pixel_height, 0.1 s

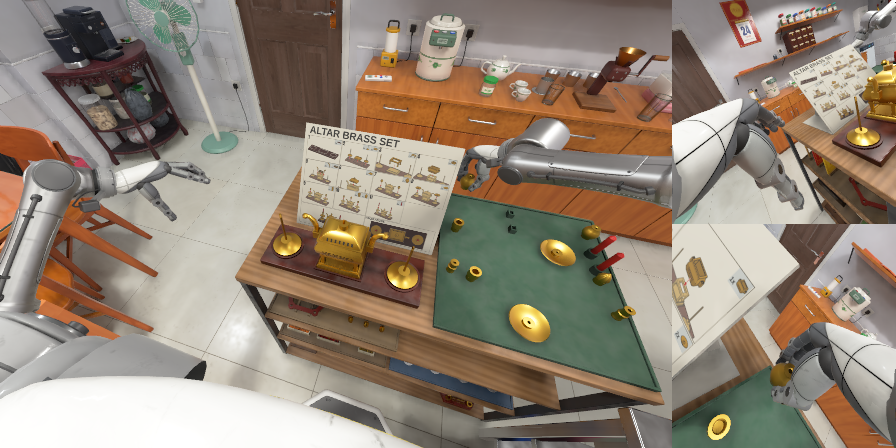R 386 523 585, -1 100 2, -22 -2 98, 29, tips 15 27 134, 26 72 135, 6 73 135, -11 46 60. L -374 477 473, 44 89 12, -55 38 -75, 104, tips 9 10 133, 25 -112 135, 6 -113 135, -11 -113 131. Base. Camera 654, 0 78 63, 100 0 0

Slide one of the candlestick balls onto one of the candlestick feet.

R466181132500500500486t499515497i499493498m500494498r500500500 L187197177
